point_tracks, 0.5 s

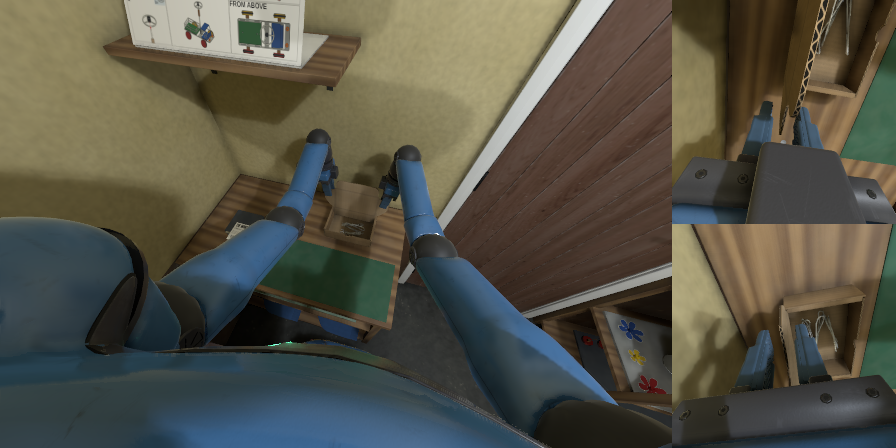R 187 -85 865, -13 51 85, -28 80 -53, 26. L -26 -137 899, 13 58 81, -28 80 -53, 26. Base. Head 14 56. Camera 825, 0 -56 -83
0: (394.3, 179.9, 0.763)
1: (384.3, 196.4, 0.877)
2: (382.4, 205.5, 0.853)
10: (323.3, 165.3, 0.802)
11: (326.8, 193.0, 0.887)
12: (330.2, 184.7, 0.911)
base: (0.000, 0.000, 0.000)
head: (0.243, 0.976)

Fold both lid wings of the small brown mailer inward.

0: (394.0, 180.3, 0.764)
1: (383.6, 199.1, 0.872)
2: (382.7, 203.1, 0.861)
10: (323.4, 166.0, 0.804)
11: (327.9, 191.2, 0.896)
12: (329.4, 187.6, 0.906)
